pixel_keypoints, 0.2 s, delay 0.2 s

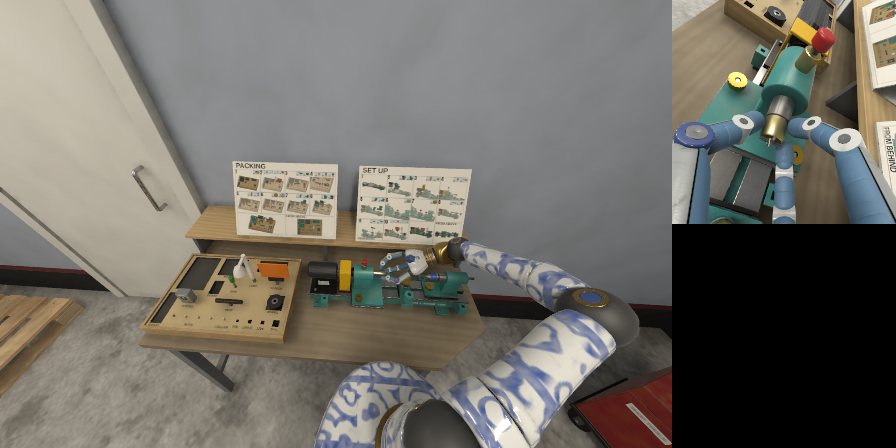R 171 165 798, -85 35 40, 7 -68 73, 24, tips 0 -29 147, 11 6 147, -15 9 146. Base. Head 4 42. Camera 811, 0 -74 -67

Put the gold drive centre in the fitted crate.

R580553500547573505546562495t500500500i497498499m506496500
